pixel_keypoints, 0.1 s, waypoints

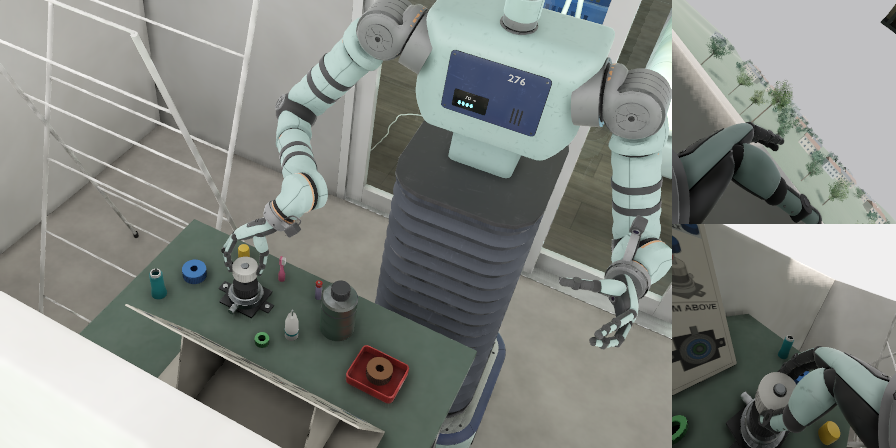R -182 87 1422, -15 93 35, -98 -19 9, 42, tips 13 10 104, 21 65 105, 6 66 105. L 348 119 1003, -95 4 -31, -25 -70 67, 81, tips 13 10 103, 18 -89 104, 3 -89 105. Base. Camera 1188, 6 -69 -72

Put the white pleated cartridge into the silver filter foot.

R415485506420572506398565505t502517497i498492499m500491498 L812615500727584500761667500 B500500500
